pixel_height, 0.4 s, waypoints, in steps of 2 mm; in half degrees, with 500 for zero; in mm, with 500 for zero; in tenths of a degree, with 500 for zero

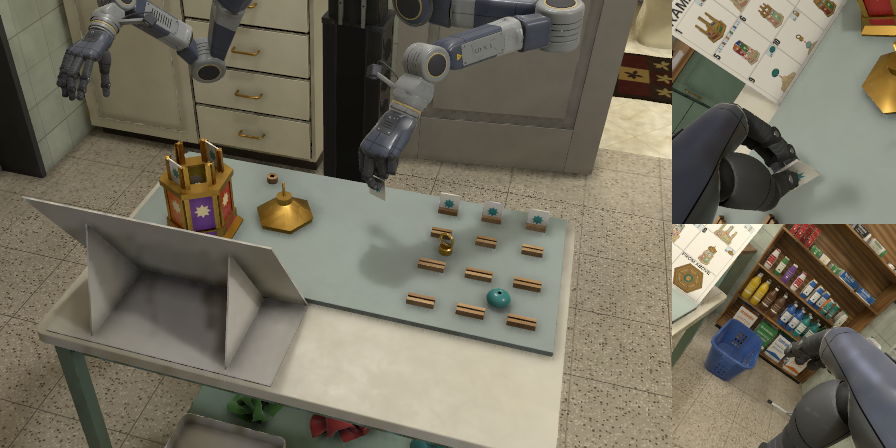R -531 809 1459, -11 90 -41, -23 -43 -87, 96, tips 15 -12 123, 21 106 124, 4 106 125, -13 107 122, -28 104 102. L 83 829 1163, 2 100 -5, 69 2 73, 0, tips 15 -43 124, 24 -54 125, 7 -54 125, -10 -43 55, -22 -42 51. Base. Camera 1813, 0 63 78, 100 -1 0

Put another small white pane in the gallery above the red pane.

R091092502500500500500 L310155518494551499500t508454467i494524487m497524484r500501500l501500500 B500500500
